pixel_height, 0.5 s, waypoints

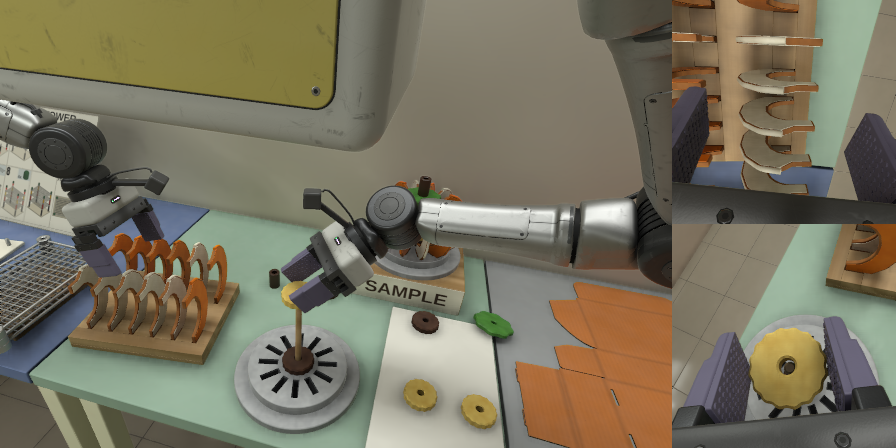R -33 380 448, -79 57 -24, -30 0 95, 52. L -308 381 520, 33 94 -9, -26 0 -97, 94. Base. Camera 577, 3 52 86, 100 -6 0

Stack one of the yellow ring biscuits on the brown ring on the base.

R297320126500500500490 L130249196 B500500500
